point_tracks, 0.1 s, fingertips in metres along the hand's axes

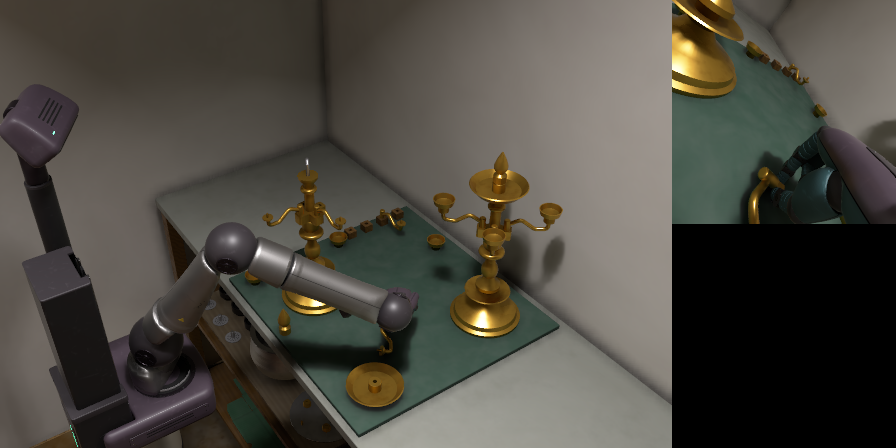R 137 225 1772, 12 65 75, 10 -76 64, 0, tips 14 39 124, 16 58 125, 7 44 66, -10 41 58, -22 40 53. Base. Camera 1258, -3 -81 -59
0: (390.9, 290.3, 1.682)
1: (394.3, 324.5, 1.766)
2: (394.8, 317.2, 1.778)
3 thumb: (0.014, 0.039, 0.124)
4 index: (0.016, 0.058, 0.125)
5 middle: (0.007, 0.044, 0.066)
6 ring: (-0.010, 0.041, 0.058)
7 little: (-0.022, 0.040, 0.053)
base: (0.000, 0.000, 0.000)

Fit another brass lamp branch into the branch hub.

0: (400.1, 291.8, 1.677)
1: (395.2, 324.3, 1.765)
2: (396.1, 316.9, 1.777)
3 thumb: (0.016, 0.044, 0.123)
4 index: (0.016, 0.052, 0.124)
5 middle: (0.006, 0.044, 0.066)
7 little: (-0.021, 0.040, 0.054)
